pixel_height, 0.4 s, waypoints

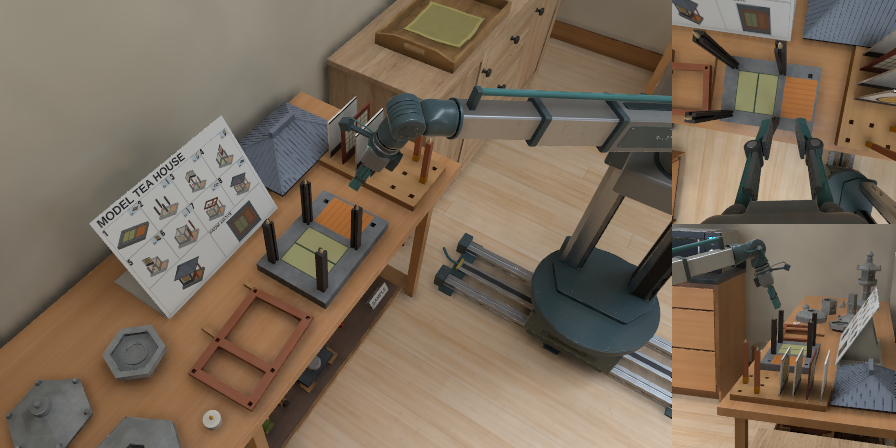R 50 932 883, -37 92 15, 40 1 92, 29. Base. Camera 1182, 0 78 63, 100 0 0

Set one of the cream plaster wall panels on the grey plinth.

R363143256500444502500
